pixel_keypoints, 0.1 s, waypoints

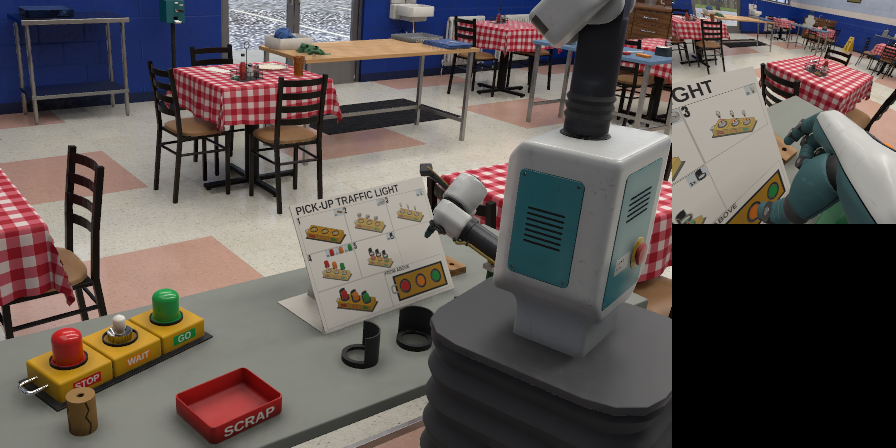R 241 -2 1789, -38 63 68, 50 -48 72, 51, tips 15 2 125, 15 92 126, 6 44 74, -10 40 66, -21 39 59. Base. Camera 854, 4 -93 -37

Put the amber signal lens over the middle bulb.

R646457529616513533633492531t500499500i500500500m500500499r500501500l499500500 B500500500
